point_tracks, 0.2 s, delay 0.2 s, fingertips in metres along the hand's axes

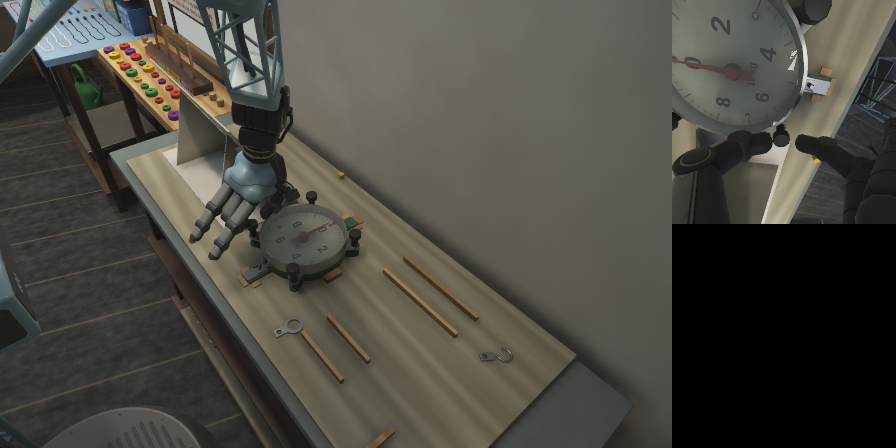R -170 -7 912, -17 69 71, -67 44 -59, 27, tips 0 -26 158, 30 124 157, 0 24 160, -30 124 157. Camera 722, 1 -72 -69
0: (257.0, 176.5, 0.827)
1: (263.3, 215.0, 0.925)
2: (246.0, 224.7, 0.898)
3 thumb: (0.000, -0.026, 0.158)
4 index: (0.030, 0.124, 0.157)
5 middle: (0.000, 0.024, 0.160)
6 ring: (-0.030, 0.124, 0.157)

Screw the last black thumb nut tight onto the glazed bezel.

0: (252.5, 176.6, 0.837)
1: (258.9, 213.3, 0.938)
2: (240.9, 222.4, 0.911)
4 index: (0.030, 0.125, 0.157)
5 middle: (0.000, 0.023, 0.160)
6 ring: (-0.030, 0.124, 0.158)
